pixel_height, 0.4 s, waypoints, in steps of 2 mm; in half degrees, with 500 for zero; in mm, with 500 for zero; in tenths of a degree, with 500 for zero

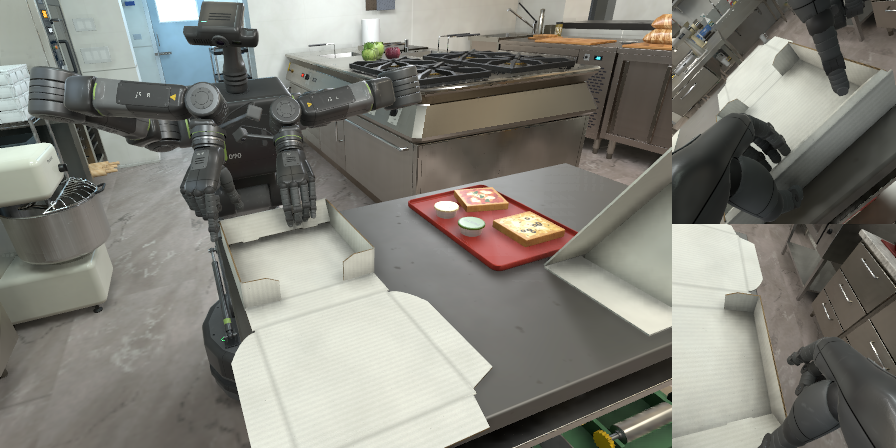R -230 349 723, 19 98 4, -24 8 -97, 71, tips 13 -12 123, 15 104 124, 6 44 74, -10 40 66, -22 39 60. L -119 393 816, 1 100 -9, -18 10 98, 36, tips 16 -24 124, 21 -75 125, 4 -74 125, -12 -67 122, -28 -90 109. Base. Camera 1279, -3 46 89, 100 6 0

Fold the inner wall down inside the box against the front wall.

R226219465501500499499t501500500i500502499m500500500r500500500l500500500 L290221435517500503482t500494499i500503500m500502500r500497500l500500500 B500500500
